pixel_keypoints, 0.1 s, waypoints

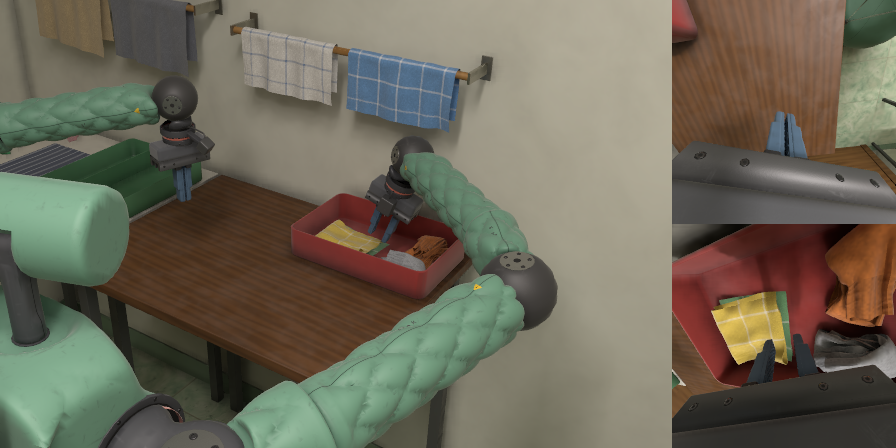R 97 18 1699, -29 74 60, 81 53 -27, 26. L -316 -62 1599, -1 88 48, -81 27 -52, 2. Camera 903, 2 -88 -48

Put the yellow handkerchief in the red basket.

R561444498534498497551515498 L343374499342456499354451501
